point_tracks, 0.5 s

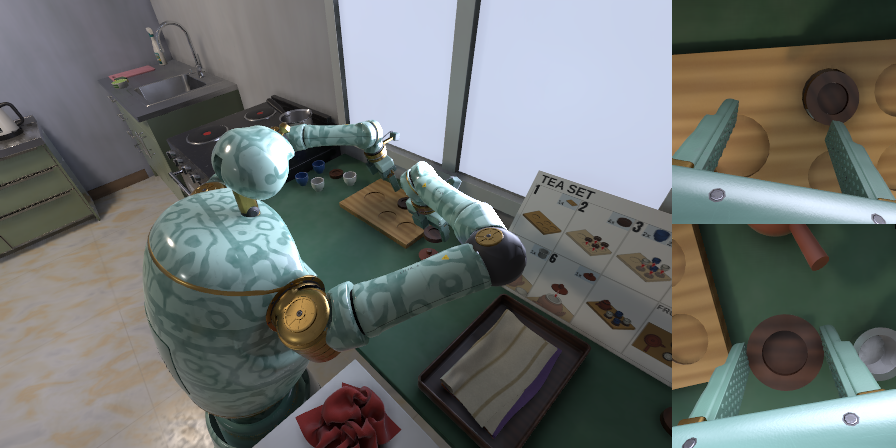R 272 19 929, 38 56 74, 60 45 -65, 58. L 185 -144 1156, 44 61 66, 37 55 -75, 72. Base. Camera 1519, -12 -76 -64
0: (426.3, 203.8, 0.841)
1: (423.3, 223.6, 0.955)
2: (445.8, 236.8, 0.904)
10: (376.7, 155.0, 1.076)
11: (396.0, 187.4, 1.121)
12: (382.9, 174.9, 1.190)
base: (0.000, 0.000, 0.000)

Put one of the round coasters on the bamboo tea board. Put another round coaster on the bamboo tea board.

0: (419.3, 190.7, 0.888)
1: (416.8, 211.7, 1.000)
2: (436.6, 220.9, 0.958)
10: (355.3, 145.9, 1.131)
11: (373.6, 178.2, 1.172)
12: (364.7, 166.2, 1.243)
base: (0.000, 0.000, 0.001)
